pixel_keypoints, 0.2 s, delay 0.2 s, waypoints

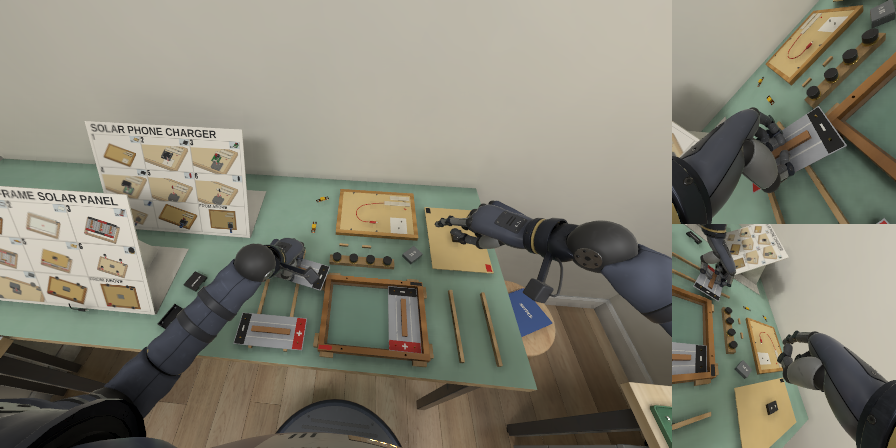R 273 33 594, -5 32 95, -71 -67 19, 0, tips 32 78 94, 29 109 121, 5 40 64, -10 37 59, -22 38 54. L -104 118 731, 0 62 79, -29 75 -59, 2, tips 17 -34 106, 19 -57 108, 7 -45 62, -10 -42 56, -22 -41 51. Base. Camera 677, 0 -62 -79

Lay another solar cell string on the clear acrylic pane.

R662494501t500500500i499500500m500500500r500500500l500500500 L468535467471578475474571468t500496499i500504498m500500500r500500500l500500500 B500500500
